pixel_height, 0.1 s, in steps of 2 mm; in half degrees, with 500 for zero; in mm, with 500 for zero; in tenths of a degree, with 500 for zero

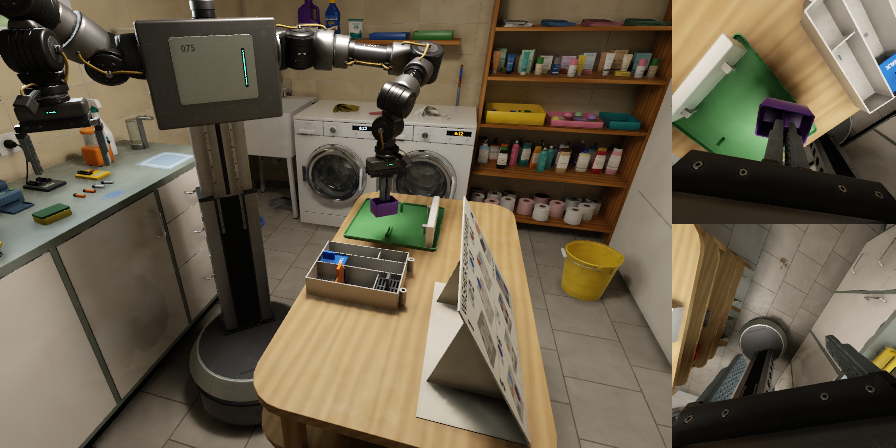R -534 262 747, 0 100 0, -92 0 -40, 110. L 138 495 1077, 0 100 0, -95 0 -32, 5. Base. Camera 1488, -1 48 88, 100 2 0

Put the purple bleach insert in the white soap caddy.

R072163613 L386201497500521500495 B500500500
